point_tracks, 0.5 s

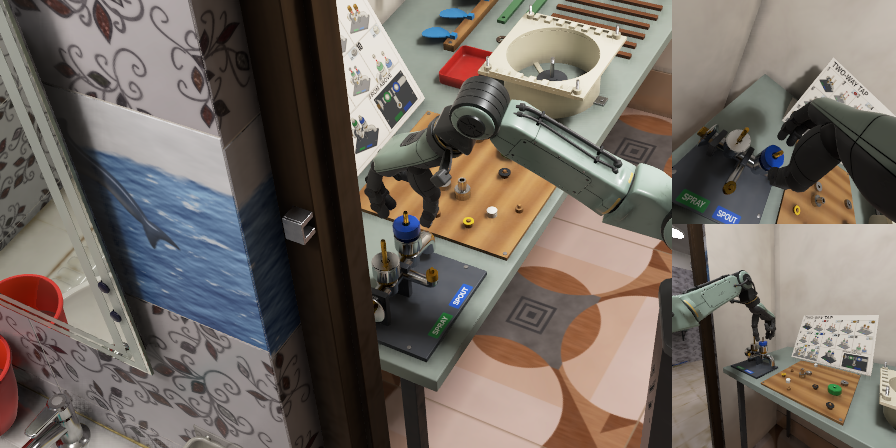R 109 -20 1752, 11 72 69, -84 -30 45, 50, tips 19 22 148, 31 91 150, 8 91 150, -13 48 80. Camera 1347, -10 -72 -68
0: (399.8, 151.4, 1.670)
1: (424.7, 216.7, 1.736)
2: (385.6, 203.3, 1.768)
3: (0.019, 0.022, 0.148)
4: (0.031, 0.091, 0.150)
5: (0.008, 0.091, 0.150)
6: (-0.013, 0.048, 0.080)

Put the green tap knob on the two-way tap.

0: (430.7, 106.9, 1.709)
1: (453.9, 172.4, 1.776)
2: (415.2, 160.2, 1.807)
